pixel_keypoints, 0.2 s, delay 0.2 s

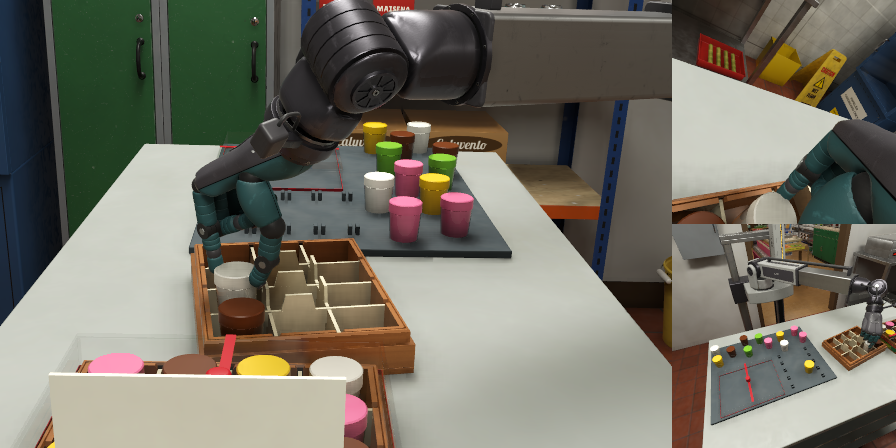R -93 38 763, -3 94 33, -83 -21 52, 15, tips 15 20 121, 15 69 123, 7 33 70, -8 29 65, -17 31 57. Base. Camera 1240, 3 -94 -33

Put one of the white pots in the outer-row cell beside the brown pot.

R398391506414589504382573507t500499500i500501500m500500500r499500500l500500501
